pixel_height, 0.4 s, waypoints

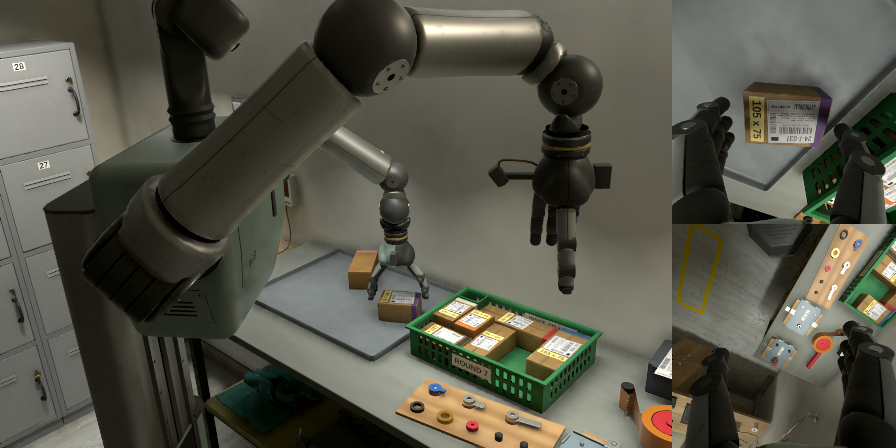R 280 392 804, 0 100 0, 18 0 98, 126, tips 0 -75 145, 23 74 147, 0 74 147, -23 74 147. L 107 794 1480, 1 100 0, 96 -1 -27, 120, tips 0 70 145, 23 -68 147, 0 -68 147, -23 -68 147. Base. Camera 869, -3 37 93, 100 7 0

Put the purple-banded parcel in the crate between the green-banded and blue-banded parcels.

R558255477500500500500 L398296059500501500490t500496500i500506500m500506500r500506500 B500500500
